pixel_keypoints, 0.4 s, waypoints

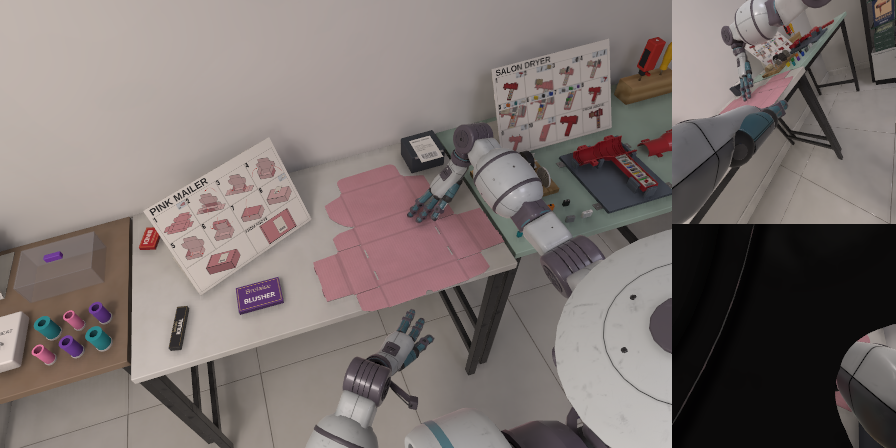R 369 -60 1489, 39 53 75, -89 41 18, 34, tips 72 128 92, 37 174 124, 5 191 123. L 166 357 1204, 16 54 83, -39 80 -44, 34, tips 73 -128 92, 37 -174 124, 6 -190 126. Base. Camera 2029, -11 -63 -77

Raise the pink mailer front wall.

R596452492613479492600489491t500500500i501504495m502495506 L561683500560718502566693499t499500500i500497495m500501500 B500500500
